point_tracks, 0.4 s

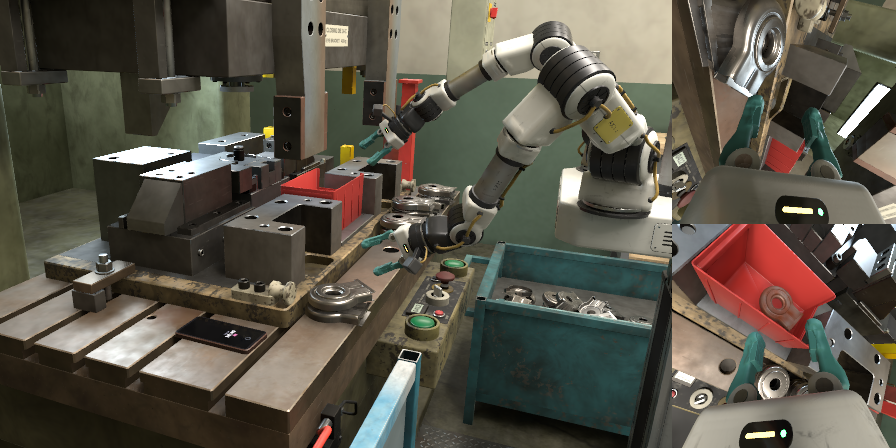R 87 -189 1517, -74 56 37, -30 -77 56, 46. L 78 65 1150, -84 33 44, -41 -91 -10, 44. Camera 533, 2 -95 -30
0: (403.8, 123.0, 1.473)
1: (372.3, 160.3, 1.499)
2: (363.8, 142.6, 1.536)
10: (428.3, 236.5, 1.097)
11: (367.5, 241.1, 1.147)
12: (380.4, 269.9, 1.154)

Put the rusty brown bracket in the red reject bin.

done
